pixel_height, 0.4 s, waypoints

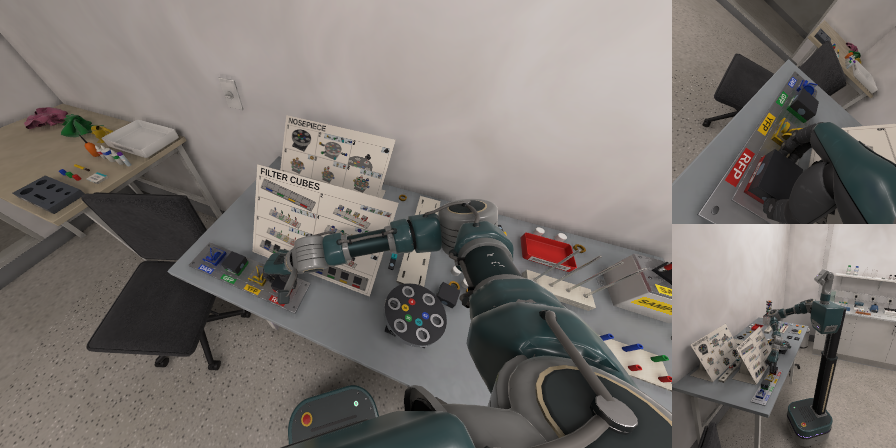R -157 634 293, 0 100 0, -93 0 37, 47, tips 15 15 124, 23 77 125, 5 76 125, -10 43 55, -22 42 51. Base. Head -14 51. Camera 682, 0 78 63, 100 0 0

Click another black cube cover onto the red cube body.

R282281048500500500514t500492500i500509500m500509500r500499500l501500500 B500500500
